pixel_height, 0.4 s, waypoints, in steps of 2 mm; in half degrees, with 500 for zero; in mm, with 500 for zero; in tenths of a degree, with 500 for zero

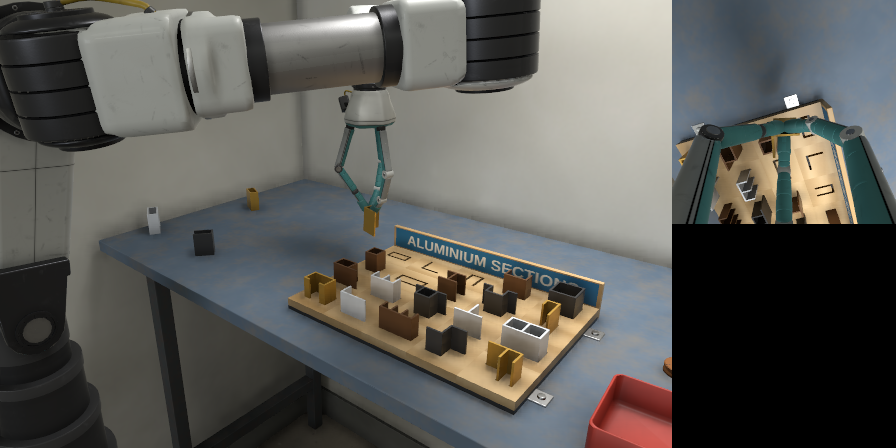R 54 307 903, 1 100 0, 100 -1 0, 0, tips 0 -5 199, 5 2 199, -7 4 200. Base. Camera 1217, -1 35 94, 100 2 0

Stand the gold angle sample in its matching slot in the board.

R422221449499475498499t500508497i491495496m511491495
